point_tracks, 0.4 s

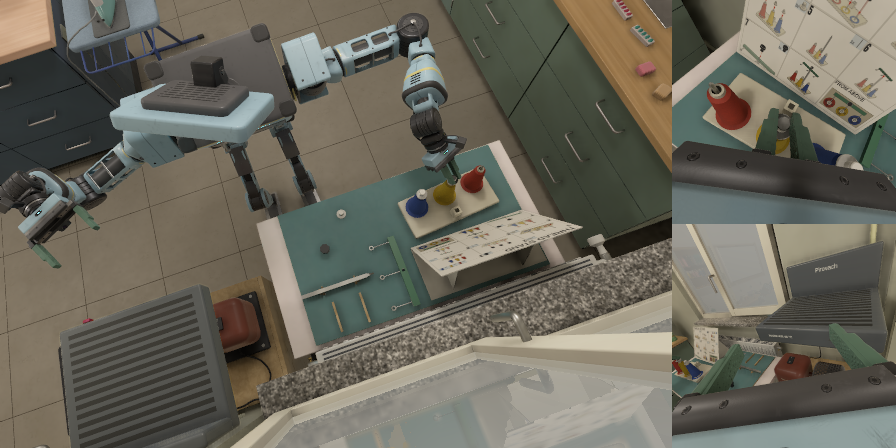R -618 48 893, 75 63 -18, -66 74 -15, 110. L 366 -142 1172, 54 69 49, -72 67 -15, 16. Base. Camera 2037, -7 -29 -95
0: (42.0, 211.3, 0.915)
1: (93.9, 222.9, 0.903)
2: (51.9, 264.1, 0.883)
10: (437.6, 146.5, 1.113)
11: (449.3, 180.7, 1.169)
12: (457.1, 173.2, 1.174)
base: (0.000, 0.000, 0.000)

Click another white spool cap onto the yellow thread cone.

10: (436.9, 148.4, 1.124)
11: (450.2, 180.6, 1.181)
12: (454.6, 176.3, 1.184)
